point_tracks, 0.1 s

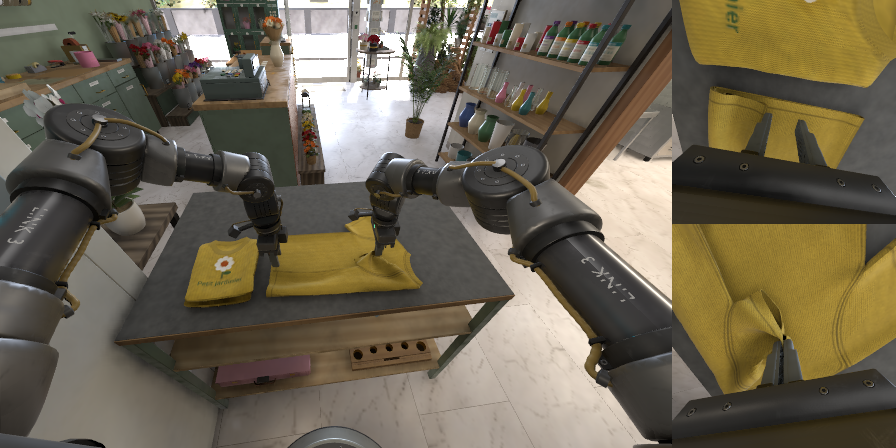R 132 82 746, 0 73 68, -6 -68 73, 3. L -177 100 715, 1 73 68, -6 -68 73, 33. Base. Camera 1403, 0 -73 -68
0: (382.9, 221.0, 0.664)
1: (378.2, 252.3, 0.738)
2: (376.8, 246.8, 0.754)
10: (267.5, 227.5, 0.634)
11: (276.5, 249.7, 0.735)
12: (274.3, 263.7, 0.696)
base: (0.000, 0.000, 0.000)

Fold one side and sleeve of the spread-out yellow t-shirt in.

0: (382.8, 221.8, 0.665)
1: (378.7, 255.4, 0.732)
2: (376.0, 244.3, 0.764)
